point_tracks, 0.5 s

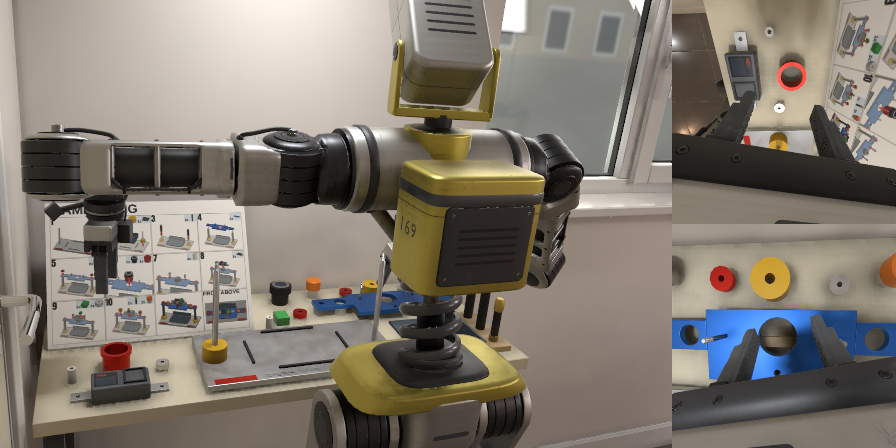R 141 142 1580, -30 73 61, 83 -10 54, 58. L -419 101 1146, -8 95 30, -11 -31 94, 62. Base. Camera 668, 8 -95 -30
0: (408.6, 245.4, 1.506)
1: (378.4, 281.6, 1.558)
2: (402.7, 276.8, 1.601)
10: (104.1, 215.8, 1.109)
11: (111.1, 269.8, 1.184)
12: (100.3, 287.4, 1.107)
base: (0.000, 0.000, 0.000)

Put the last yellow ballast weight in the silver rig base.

0: (405.0, 252.1, 1.520)
1: (366.3, 274.8, 1.586)
2: (392.0, 269.5, 1.635)
10: (104.2, 215.9, 1.109)
11: (111.2, 269.9, 1.184)
12: (100.4, 287.5, 1.107)
